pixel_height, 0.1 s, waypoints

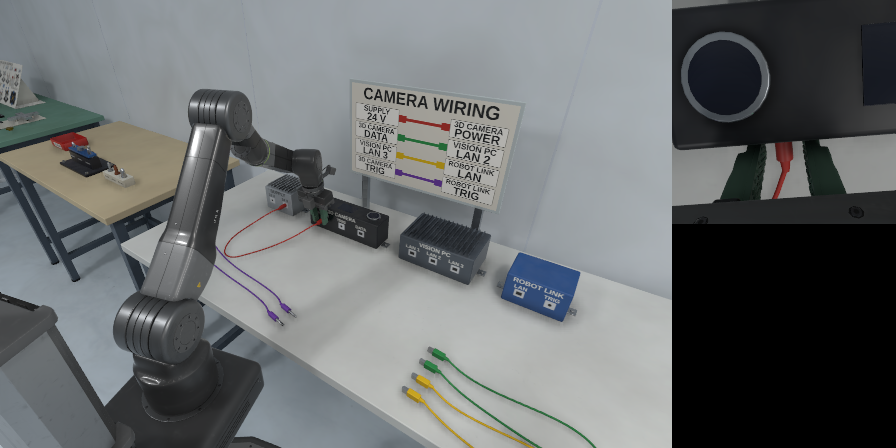R -67 677 1077, 11 98 15, 81 0 -59, 29. Base. Camera 727, -1 54 84, 100 2 0

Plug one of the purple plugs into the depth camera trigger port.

R318215067500500499500 B500500500
